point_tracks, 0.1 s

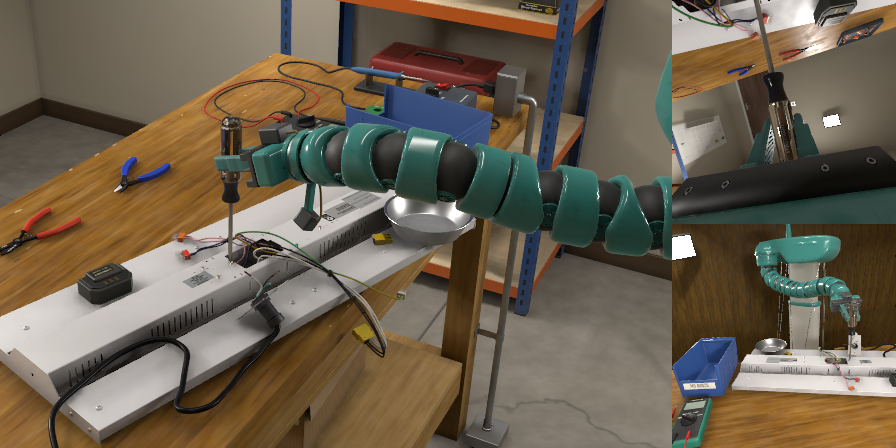R -146 -91 1345, -78 -2 63, -60 36 -72, 25. Camera 808, 3 -87 -49
0: (295.1, 156.5, 1.269)
1: (241.9, 153.4, 1.361)
2: (220.2, 163.3, 1.329)

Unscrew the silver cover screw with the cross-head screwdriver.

0: (297.1, 153.7, 1.282)
1: (232.9, 158.5, 1.357)
2: (224.5, 163.7, 1.342)
